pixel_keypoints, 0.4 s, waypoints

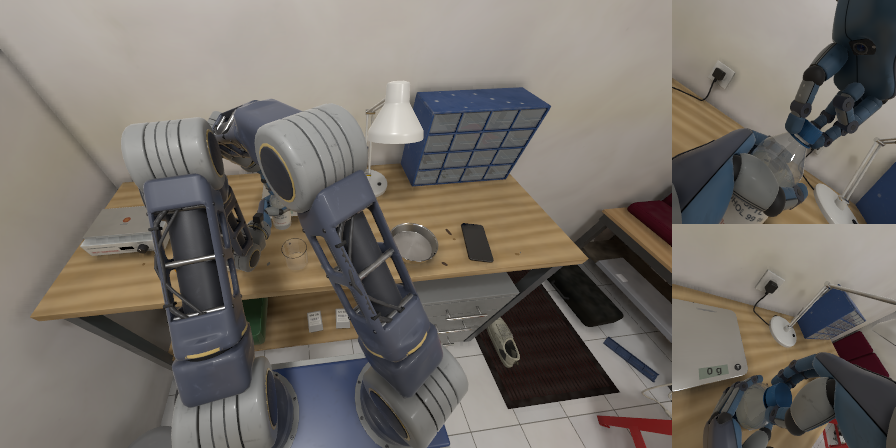R -164 -100 706, -5 69 72, 80 -41 44, 20, tips 8 23 104, 21 54 105, 5 57 105, -9 36 47. L -144 -71 755, 81 -40 44, 59 60 -54, 24, tips 12 -18 103, 17 -59 104, 4 -52 104, -11 -57 100. Camera 659, 0 -66 -75

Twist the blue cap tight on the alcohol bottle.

R436386498437447503445442493t517533484i496484494m499481491r500500500 L413486500454467506449459495t503472492i500514497m500508497r501506498
